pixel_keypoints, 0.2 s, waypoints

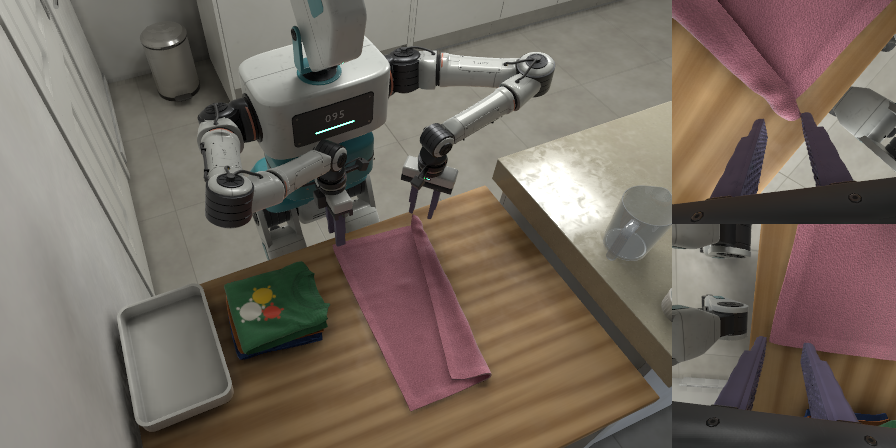R 2 27 1379, 6 70 71, 38 64 -66, 40. L 228 -36 1426, -1 60 80, -93 -31 22, 40. Base. Camera 1952, -2 -63 -78

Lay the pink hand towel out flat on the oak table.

R497461481495501483504524482 L594432484576472485599481485 B500500500
